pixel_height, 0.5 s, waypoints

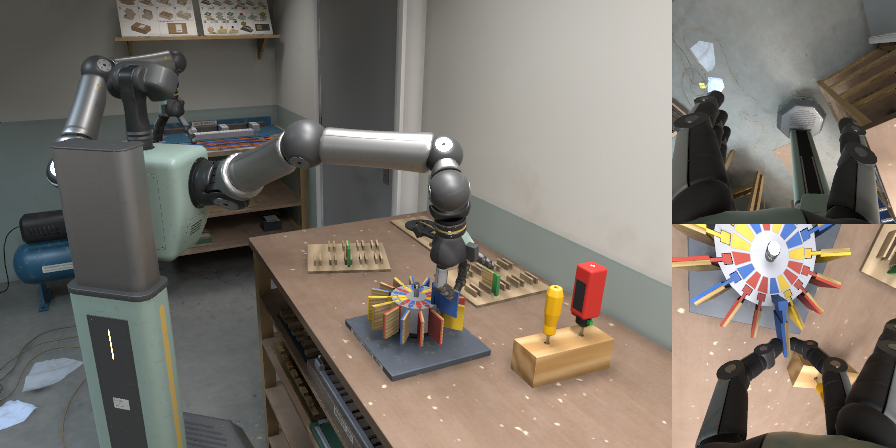R 235 520 994, 13 97 18, 70 -22 68, 2, tips 0 -9 144, 23 104 128, 0 11 147, -23 104 128. L -594 401 1976, 0 100 1, 97 0 -25, 126, tips 0 76 145, 23 -74 147, 0 -74 147, -23 -74 147. Base. Camera 678, 0 35 94, 100 1 0

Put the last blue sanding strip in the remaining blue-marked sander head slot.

R451302130499499501498t500511494i500500500m500486494r500500500 L174138277499500500500 B500500500
